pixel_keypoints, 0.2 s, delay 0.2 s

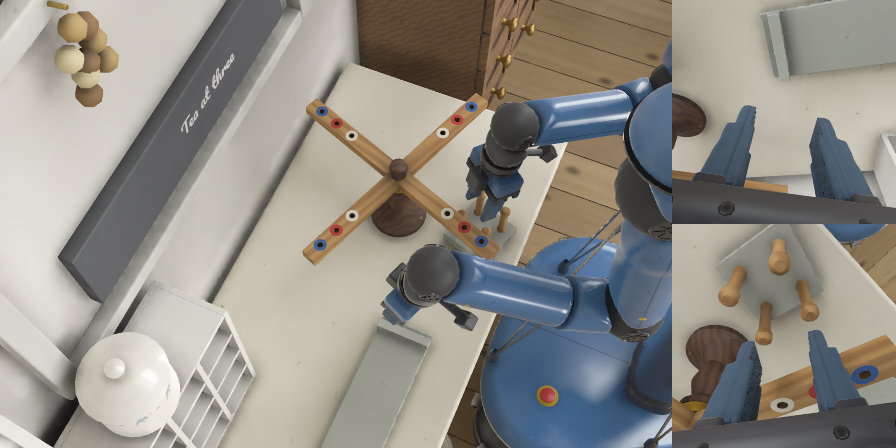R 259 -36 1598, -10 52 85, 44 79 -44, 40. L 110 133 1479, -12 29 95, -71 65 -28, 46. Base. Camera 2239, -6 -46 -89

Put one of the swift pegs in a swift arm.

R665439510637484506662516508 L580594500 B500500500
